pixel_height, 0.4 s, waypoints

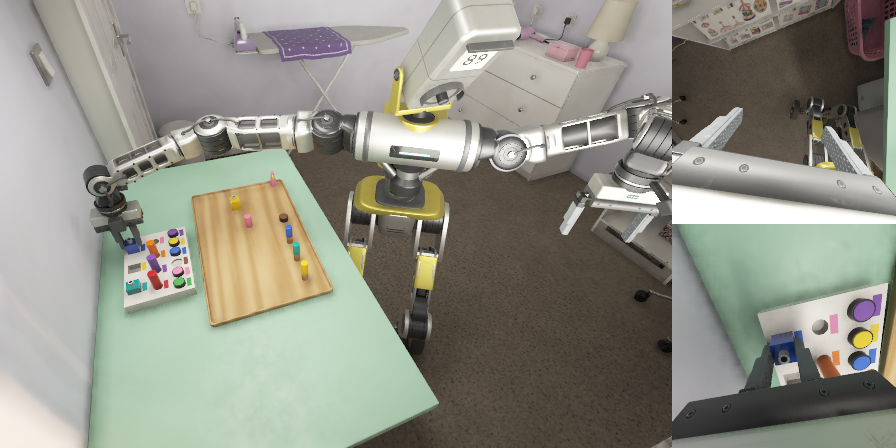R -550 723 708, 0 100 0, 92 0 39, 29. L 544 484 532, 0 100 0, -99 0 15, 110. Base. Camera 781, 2 67 74, 100 -3 0

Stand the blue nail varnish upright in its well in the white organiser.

R131245046500500500472
